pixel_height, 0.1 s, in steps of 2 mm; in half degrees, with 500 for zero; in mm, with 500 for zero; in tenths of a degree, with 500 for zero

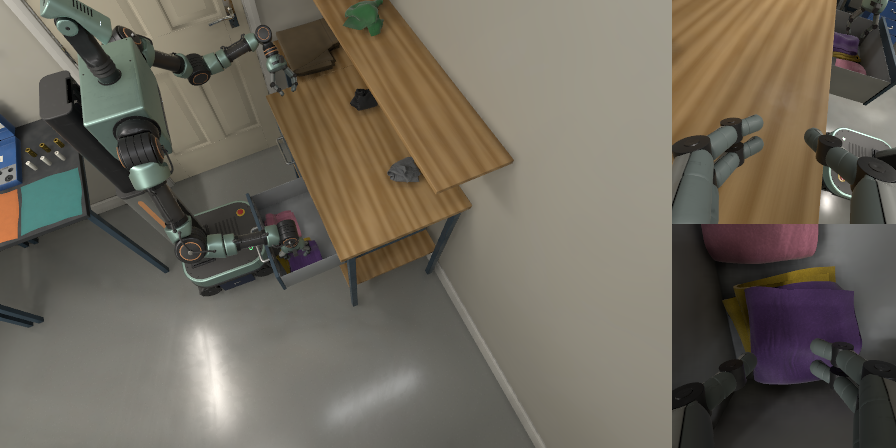R -250 1434 574, -3 100 5, 94 1 34, 51, tips 0 -35 145, 12 33 147, -12 33 147. L -291 1238 1265, 34 68 -65, -82 -12 -56, 39, tips 0 28 145, 12 -28 146, -12 -27 147. Base. Camera 2148, -6 90 44, 100 6 0

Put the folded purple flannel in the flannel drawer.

R295251365500500500501i500501500m500501500 L286089455t500500500i500499500m500500500 B500500500
